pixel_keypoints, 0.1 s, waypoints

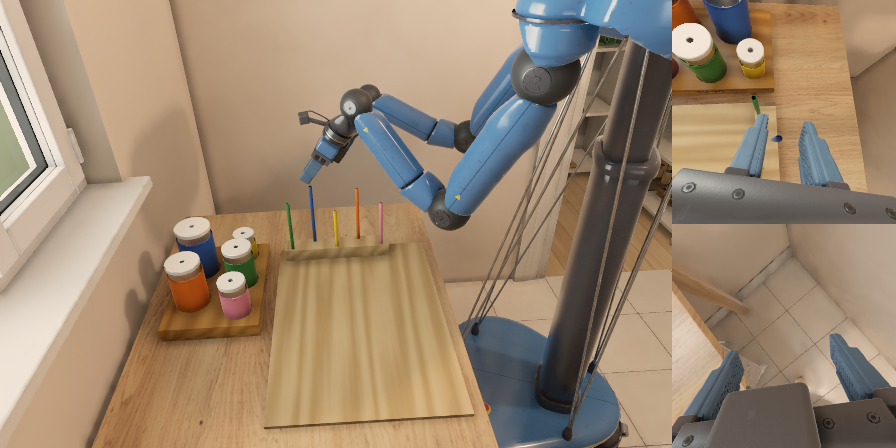R 6 -235 1630, -41 65 64, 47 -45 76, 94. L -70 -128 1262, -52 65 56, 18 -55 81, 34. Base. Camera 1587, -5 -83 -55

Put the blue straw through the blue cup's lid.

R516350500 L496385508474428506470443506 B500500500
